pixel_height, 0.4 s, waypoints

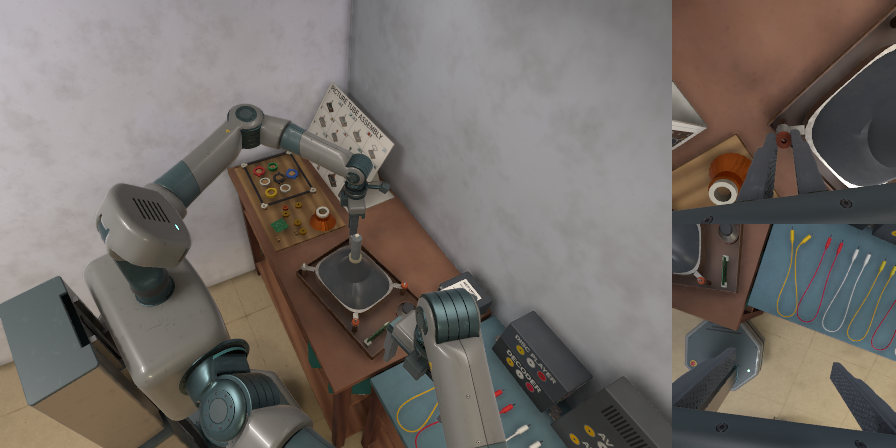R 161 766 268, 0 100 0, 63 0 -78, 128. L 73 1040 869, -1 100 0, 8 0 -100, 20. Base. Camera 1144, 1 76 65, 100 -2 0

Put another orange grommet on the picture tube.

R415382379500500500500 L352227102500501499492 B500500499
